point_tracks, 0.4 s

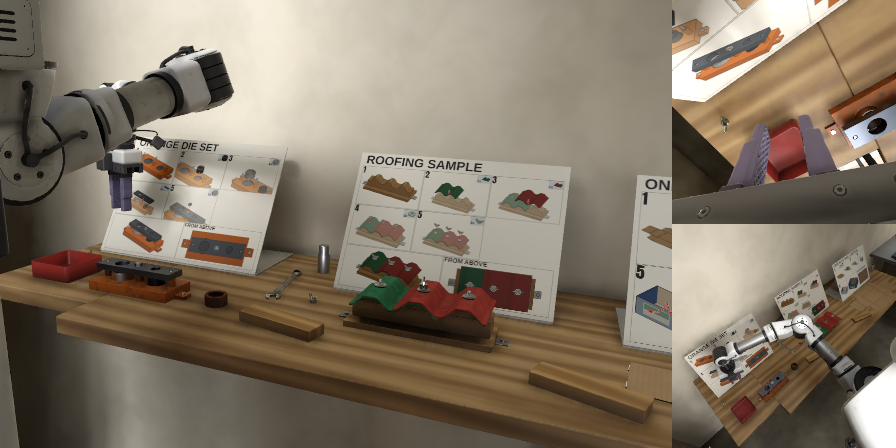R -466 -43 1274, -4 98 21, 75 17 -65, 30. Base. Camera 396, 3 -97 -22
0: (118.2, 147.7, 1.249)
1: (114.6, 201.5, 1.290)
2: (126.4, 204.8, 1.258)
base: (0.000, 0.000, 0.000)

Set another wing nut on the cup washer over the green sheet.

0: (87.0, 151.8, 1.293)
1: (84.9, 203.5, 1.336)
2: (95.1, 206.9, 1.302)
